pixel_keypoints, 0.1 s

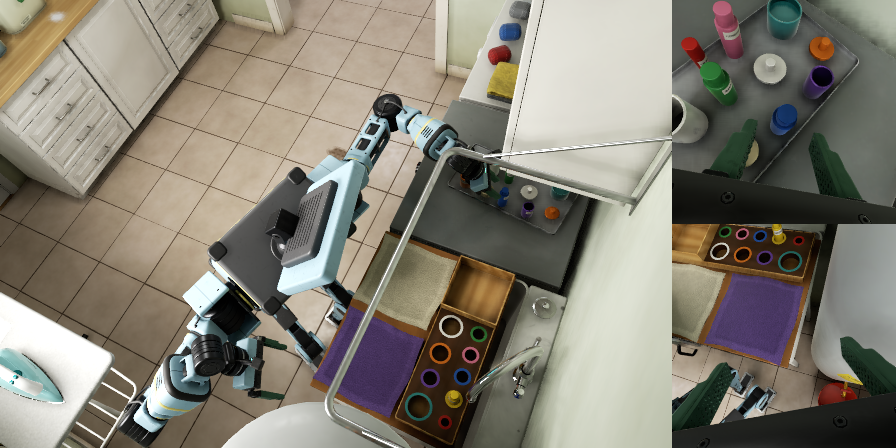R -139 364 1302, 70 35 63, 0 88 -48, 110. L 514 -117 1693, 70 37 61, -7 88 -47, 54. Base. Camera 1596, -16 -47 -87

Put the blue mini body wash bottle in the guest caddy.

R404705500 L639421502
